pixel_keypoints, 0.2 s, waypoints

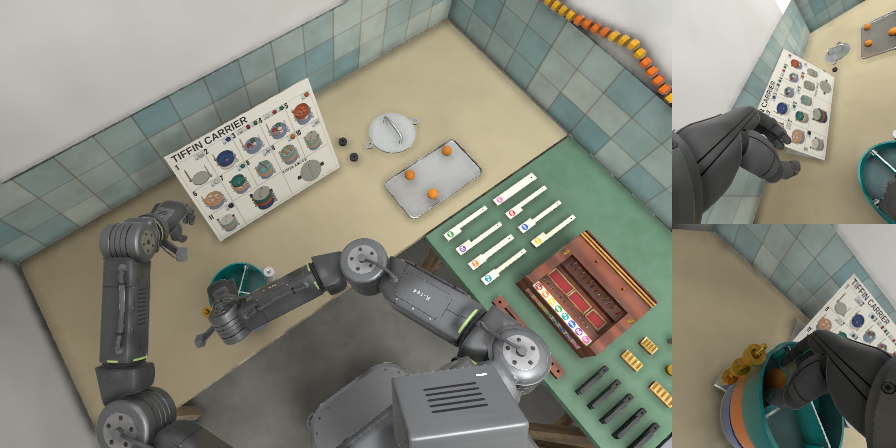R -271 189 1098, -1 37 93, -50 -81 32, 23, tips 13 15 105, 13 63 105, 5 38 53, -9 36 47, -18 35 42. L -318 10 960, 0 37 93, -19 91 -37, 24, tips 13 -21 104, 17 -57 105, 4 -58 105, -10 -58 102, -23 -60 92. Base. Camera 2026, 0 -37 -93

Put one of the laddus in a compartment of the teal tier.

R375586466393619468384592471t500500500i500500500m500500501r500500501l500500501 L331471500347522499355490501t500500500m500500500r500500500l500501500 B500500500
